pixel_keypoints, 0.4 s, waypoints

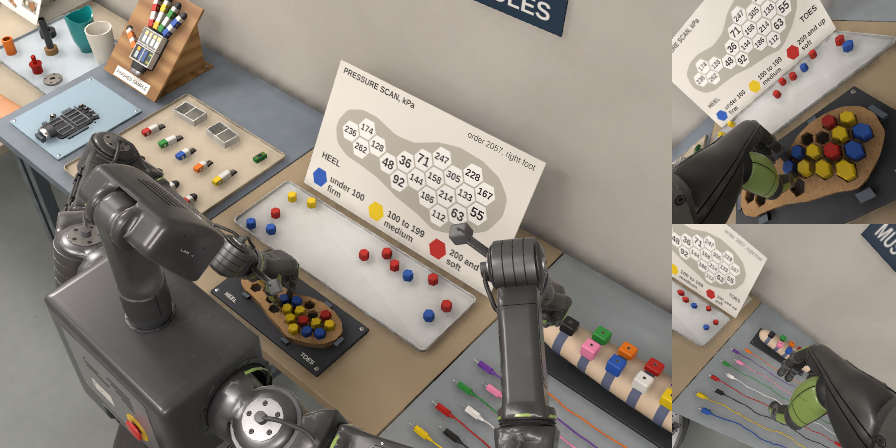R 270 154 1255, -11 77 63, 71 -38 59, 38, tips 15 21 124, 24 73 125, 6 73 125, -10 40 66, -21 39 59. L -107 147 1735, 4 70 71, -69 53 -49, 8, tips 15 -29 125, 15 -61 126, 7 -43 73, -10 -41 65, -21 -39 59. Base. Camera 1373, -4 -70 -71

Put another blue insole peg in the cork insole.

R700564500669665501689640499t500500500i500501500m500500500r500500500l500500500 L443544498444608500451599497t500497499i500503499m500500499r500500499l500500499 B500500500
